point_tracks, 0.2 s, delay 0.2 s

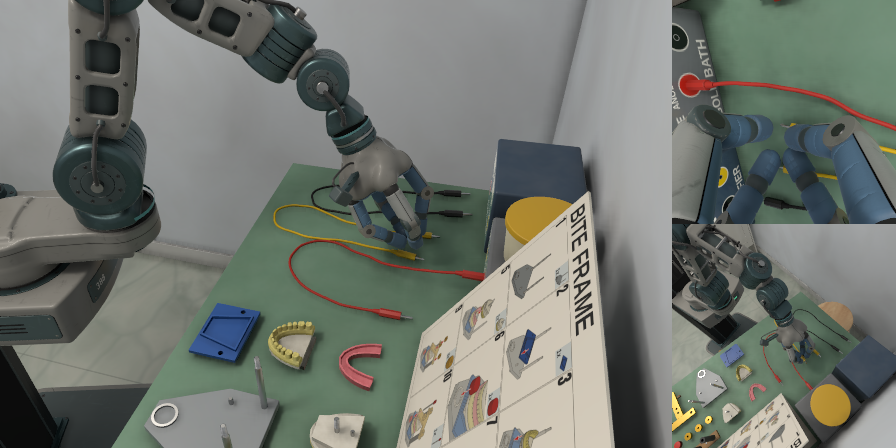R 107 13 873, 47 79 40, -28 -30 91, 19, tips 0 -26 158, 14 0 157, 0 12 156, -18 0 157. Base. Camera 607, -2 -78 -62
0: (370.2, 165.9, 0.825)
1: (410.8, 235.7, 0.855)
2: (400.6, 227.5, 0.891)
3: (0.000, -0.026, 0.158)
4: (0.014, 0.000, 0.157)
5: (0.000, 0.012, 0.156)
6: (-0.018, 0.000, 0.157)
base: (0.000, 0.000, 0.000)

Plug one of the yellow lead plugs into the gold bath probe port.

0: (378.4, 162.7, 0.810)
1: (421.1, 232.1, 0.843)
2: (409.9, 224.2, 0.878)
3: (0.000, -0.026, 0.157)
4: (0.012, 0.000, 0.157)
5: (0.000, 0.011, 0.157)
